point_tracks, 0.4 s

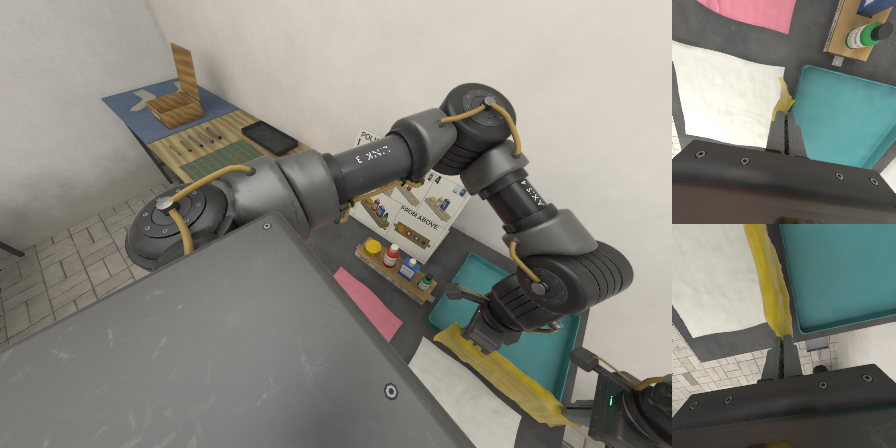R 441 352 417, 0 62 78, 69 -57 46, 3. L 297 245 504, 0 63 77, 69 -56 46, 2. Base. Camera 710, 0 -63 -78
0: (640.6, 414.6, 0.323)
1: (570.6, 417.7, 0.412)
2: (573.1, 406.1, 0.422)
10: (496.5, 314.9, 0.411)
11: (468.9, 327.9, 0.509)
12: (464.8, 335.7, 0.499)
base: (0.000, 0.000, 0.000)

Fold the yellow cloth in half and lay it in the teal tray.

0: (640.5, 409.1, 0.328)
1: (571.4, 412.7, 0.417)
2: (573.6, 402.7, 0.426)
10: (497.9, 311.3, 0.416)
11: (470.5, 324.5, 0.515)
12: (466.0, 332.8, 0.504)
